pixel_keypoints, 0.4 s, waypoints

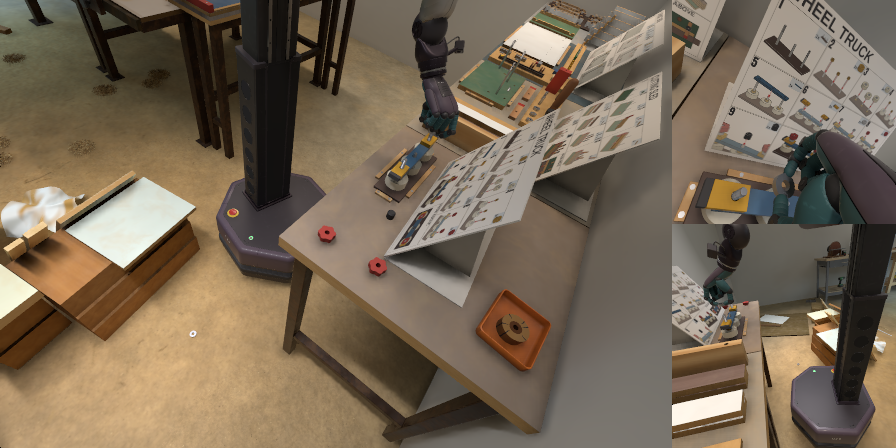R 247 -236 842, -17 60 78, 55 71 -43, 11, tips 17 28 107, 18 64 108, 6 44 64, -10 42 58, -22 41 52. Base. Camera 1412, 17 -60 -78

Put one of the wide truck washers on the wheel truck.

R616298544593357536598362543t500503499i501495498m500500501r500500500l500500500 B500500501
